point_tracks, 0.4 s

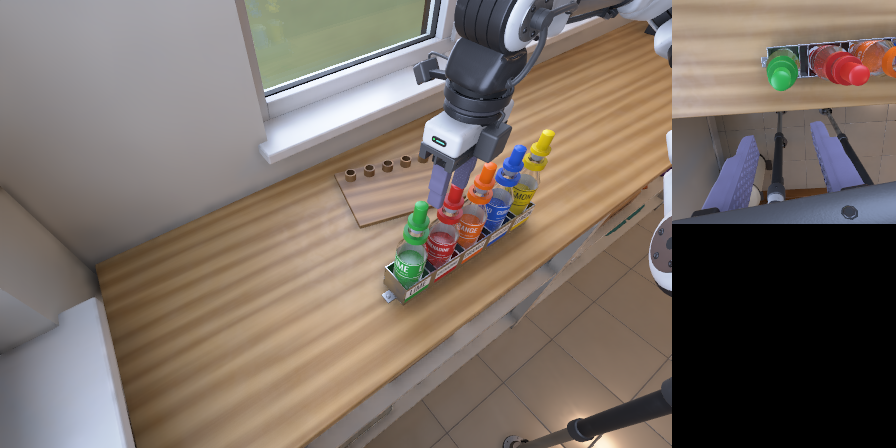R 157 -50 477, 3 65 76, 74 -52 42, 46. Base. Camera 661, -4 -65 -76
0: (471.0, 109.4, 0.386)
1: (433.1, 199.1, 0.463)
2: (461.6, 176.2, 0.491)
base: (0.000, 0.000, 0.000)

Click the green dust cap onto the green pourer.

0: (499.6, 104.1, 0.352)
1: (445.3, 208.5, 0.422)
2: (489.7, 171.2, 0.464)
